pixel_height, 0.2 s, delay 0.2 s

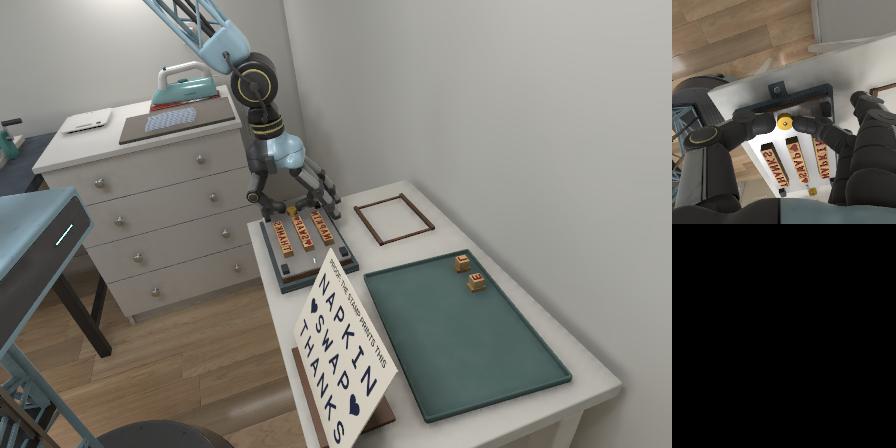R -152 465 746, 6 100 -1, 100 -6 -1, 19, tips 0 -22 157, 30 95 176, 0 20 159, -30 95 177. Base. Camera 502, -7 57 82, 99 12 0

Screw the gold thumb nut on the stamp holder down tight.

R290208037497409511499t500500500m500498501r500500500 B500500500
